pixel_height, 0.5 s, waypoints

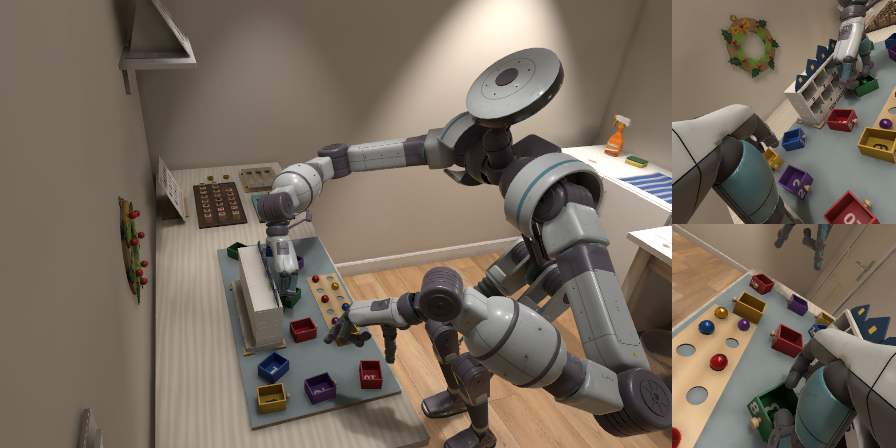R -97 862 1065, 1 100 -2, 19 -2 -98, 18, tips 24 32 134, 25 85 135, 9 55 92. L 91 755 750, -15 99 3, 97 15 -20, 85, tips 21 14 152, 21 -130 153, 9 -54 95. Base. Camera 909, 3 51 86, 100 -5 0

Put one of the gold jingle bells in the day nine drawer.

R287275087499509500499t500500500i501500499m500500500 L358344152500501499477t500482502i500513502m500500498 B500500500
